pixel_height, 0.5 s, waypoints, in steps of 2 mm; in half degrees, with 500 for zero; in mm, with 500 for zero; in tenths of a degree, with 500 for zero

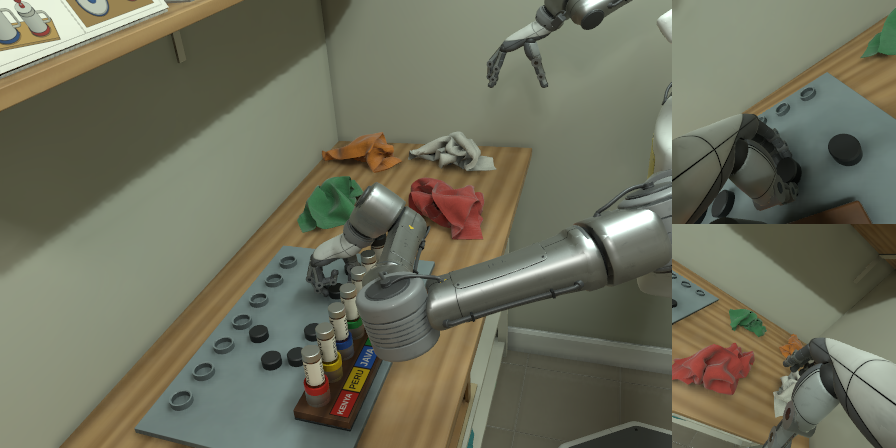R 379 501 1492, 0 100 0, -87 0 49, 104, tips 9 -10 133, 25 112 135, 7 113 135, -11 113 131. L -91 775 1104, -1 100 0, 98 1 -20, 32, tips 14 -26 134, 26 -74 135, 7 -74 135, -10 -44 71. Base. Camera 1602, -6 49 87, 99 12 0

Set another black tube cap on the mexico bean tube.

R516081551 L336277426500500500484t502472492i498514497m499513495r500500494 B500499500
